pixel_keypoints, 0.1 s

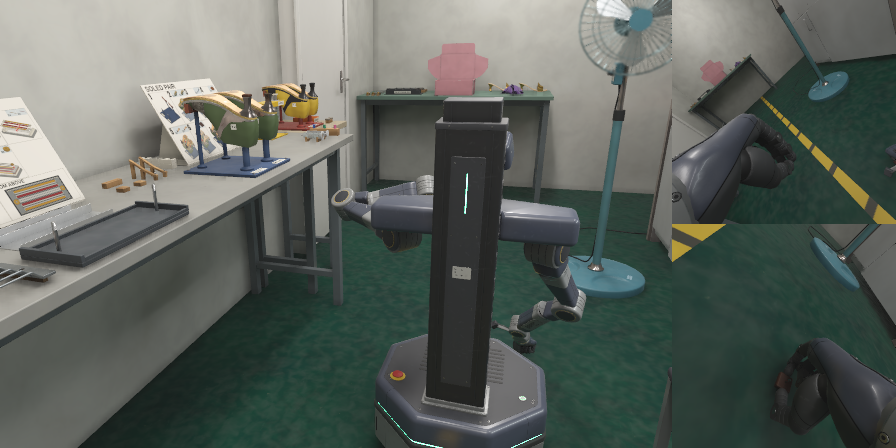R 743 545 2052, 2 95 32, 59 -27 76, 9, tips 18 29 106, 18 64 108, 6 44 64, -10 41 57, -22 41 52. L 418 -9 1838, 22 82 53, -55 55 -63, 0, tips 15 -41 123, 24 -50 125, 6 -49 125, -10 -41 60, -22 -40 55. Base. Camera 1203, -3 -95 -32

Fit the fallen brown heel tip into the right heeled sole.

R683654497680694499682691495t501504499i501494498m500500499r500500500l500501499 L610453500t500497499i499502500m500501499r500500500l500500500 B500500500
